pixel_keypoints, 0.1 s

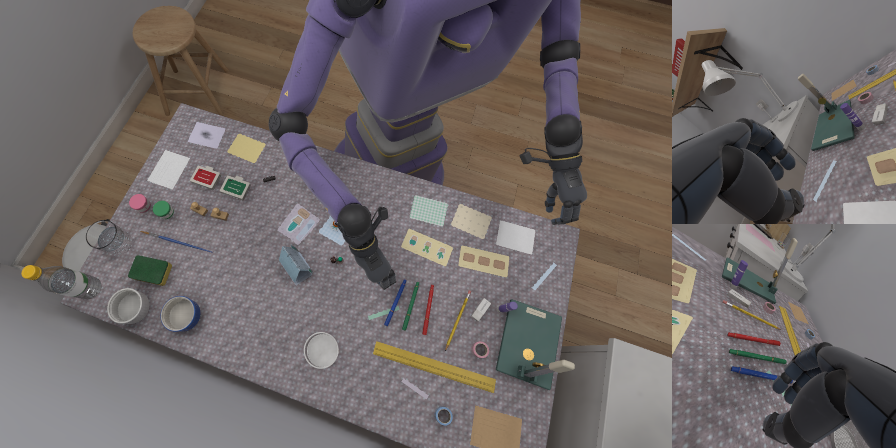R 105 120 924, 0 33 94, 53 80 -28, 22, tips 17 21 106, 26 59 106, 7 59 106. L 539 -25 903, 11 62 78, -24 -74 63, 22, tips 16 -21 105, 26 -58 106, 7 -58 106. Camera 1008, -1 -33 -94

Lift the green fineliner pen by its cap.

R553567486542572487553592488t500500500i500501500m500501500 L735435500710476502722497497t500500500i500500500m500500500
